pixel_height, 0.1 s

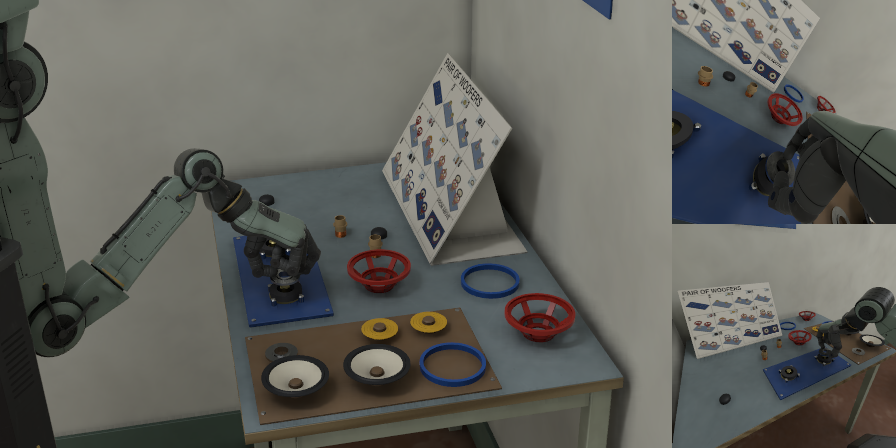R -134 954 1566, 3 100 0, 100 -3 -1, 12, tips 23 34 129, 23 77 131, 8 54 76, -13 51 67. Base. Camera 999, -2 48 88, 100 5 0

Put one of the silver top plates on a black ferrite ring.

R285279040501500499488t501506497i501493497m500499501r500500500 B500500500
